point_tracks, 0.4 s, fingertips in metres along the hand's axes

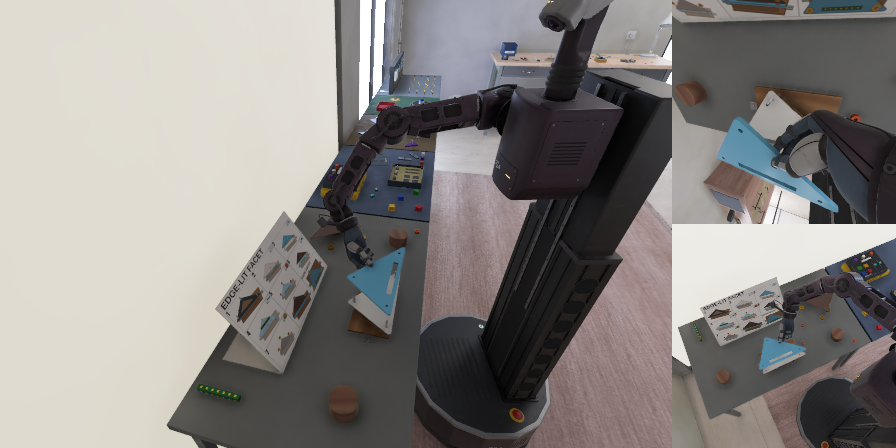R 88 111 883, 57 53 -62, -2 77 64, 0, tips 13 33 104, 21 45 105, 5 44 105, -8 36 47, -18 35 43. Base. Camera 1501, -3 -81 -59
0: (341.8, 239.4, 0.958)
1: (368.8, 262.2, 0.877)
2: (368.2, 267.4, 0.890)
3 thumb: (0.013, 0.033, 0.104)
4 index: (0.021, 0.045, 0.105)
5 middle: (0.005, 0.044, 0.105)
6 ring: (-0.008, 0.036, 0.047)
7 little: (-0.018, 0.035, 0.043)
base: (0.000, 0.000, 0.000)

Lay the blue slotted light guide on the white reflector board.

0: (343.2, 244.8, 0.975)
1: (369.8, 267.6, 0.893)
2: (369.2, 272.7, 0.906)
3 thumb: (0.019, 0.073, 0.077)
4 index: (0.015, 0.027, 0.095)
5 middle: (0.003, 0.023, 0.090)
